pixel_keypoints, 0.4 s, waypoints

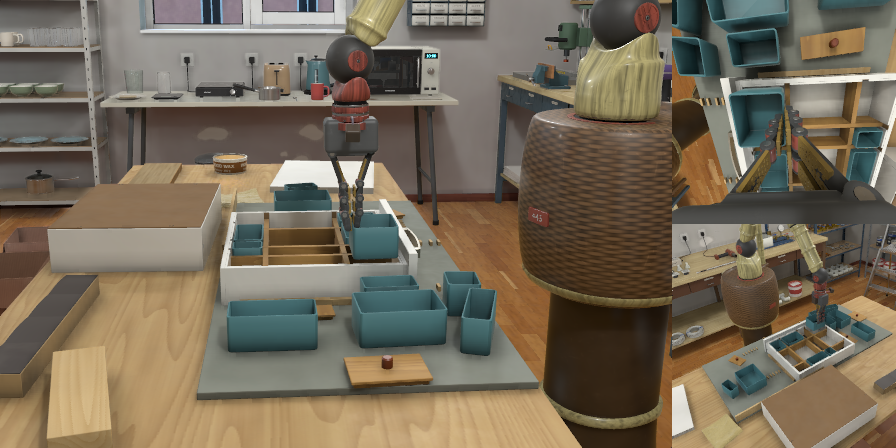R 28 -10 1392, 2 96 26, -100 3 -7, 2. Base. Camera 509, 0 -96 -27

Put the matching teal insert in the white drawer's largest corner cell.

R515412505519510504509511504 B500500500
